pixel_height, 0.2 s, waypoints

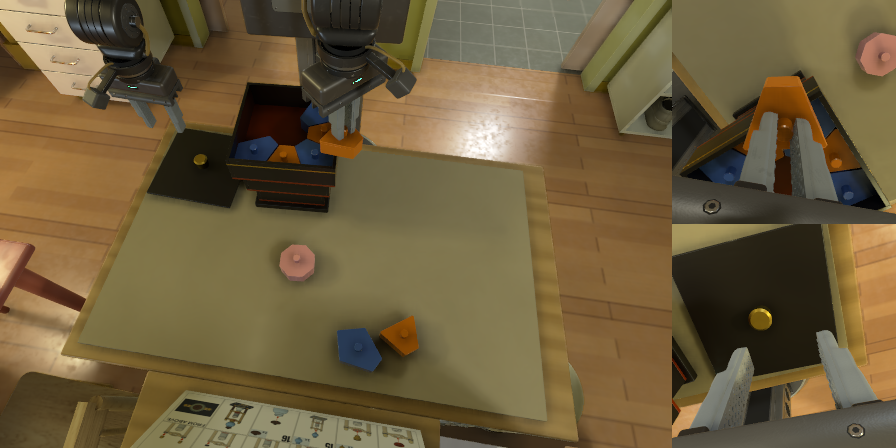R -322 541 500, 0 100 0, -98 0 20, 50. L 16 442 400, 1 100 0, -78 0 -62, 12. Base. Camera 696, 1 89 46, 100 -1 0

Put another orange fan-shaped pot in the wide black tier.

R164122154 L310115254500480500497 B500500500
